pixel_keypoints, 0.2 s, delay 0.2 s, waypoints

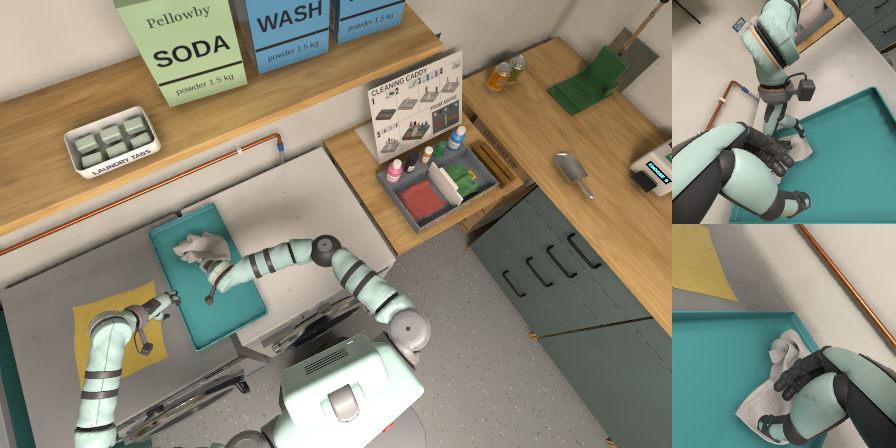R -399 160 1176, -6 38 92, -76 -61 20, 28, tips 13 19 104, 18 60 106, 4 59 105. L -463 240 1018, -3 38 92, -48 80 -35, 28, tips 13 -19 105, 18 -60 105, 3 -60 105. Base. Camera 1234, 4 -39 -92

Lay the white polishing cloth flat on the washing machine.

R365557503381581502369564504t500500500m500500500 L303612501316639499328611503t500500500i500500500m500500500 B500500500
